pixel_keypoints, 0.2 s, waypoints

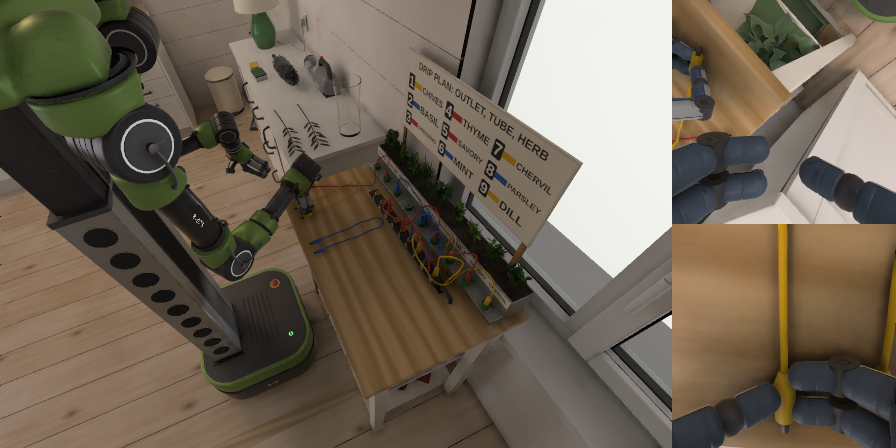R -124 -60 1173, 3 66 75, 55 61 -57, 4, tips 0 -10 126, 12 11 129, -12 11 129. L -265 -176 1180, 57 55 61, -71 -4 70, 17, tips 0 18 130, 12 -17 130, -12 -17 130. Base. Camera 1608, -9 -64 -77

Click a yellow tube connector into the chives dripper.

R461436500465473497466476502t500514491i500489495m500488493 L403393500423427503431426497t500500499i500500500m500500500 B500500500
